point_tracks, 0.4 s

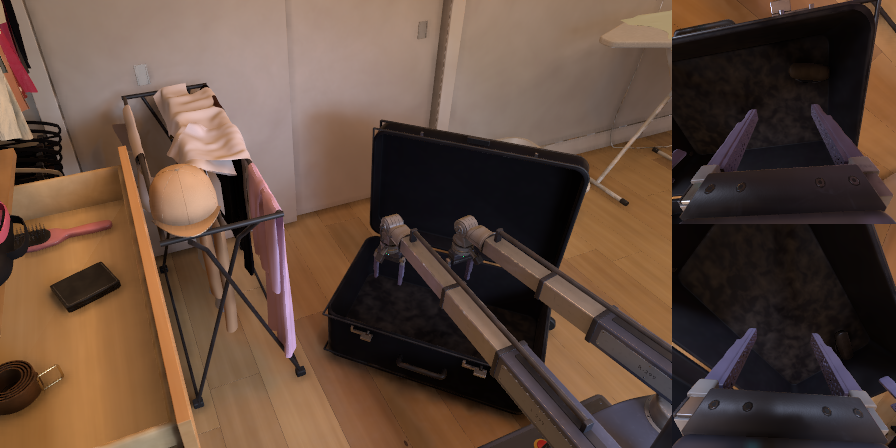R 429 197 1899, 0 79 61, -92 24 -31, 80. L 186 191 1906, 0 80 61, -90 -26 35, 79. Camera 1669, 0 -79 -61
0: (460.1, 252.7, 1.826)
1: (467.1, 274.5, 1.914)
2: (443.4, 282.2, 1.883)
10: (389.1, 250.9, 1.833)
11: (374.2, 272.4, 1.923)
12: (400.1, 280.7, 1.889)

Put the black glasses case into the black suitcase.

0: (460.0, 253.2, 1.826)
1: (467.0, 275.0, 1.915)
2: (443.3, 282.6, 1.883)
10: (388.8, 251.1, 1.835)
11: (374.0, 272.6, 1.925)
12: (399.9, 280.9, 1.890)
